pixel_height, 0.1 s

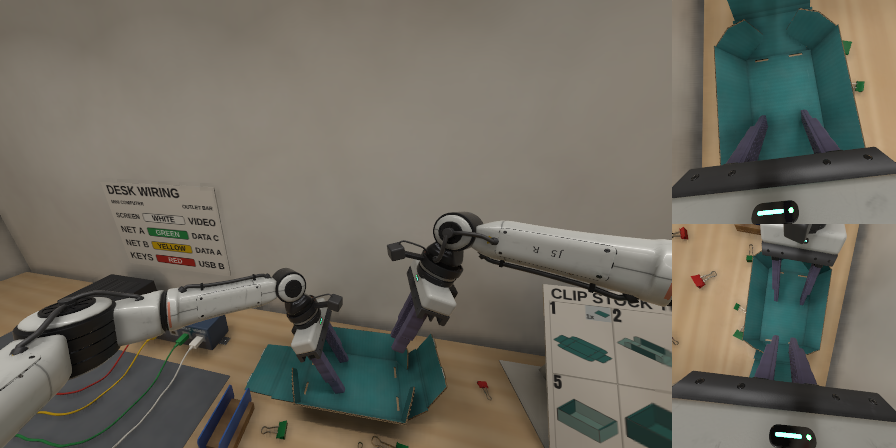R 130 388 350, -27 96 5, 16 0 99, 20. L 11 516 374, 43 90 -7, -16 0 -99, 63. Base. Camera 534, 0 35 94, 100 0 0

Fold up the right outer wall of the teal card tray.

R384349109500500506529 L339376004500500501501 B500500500
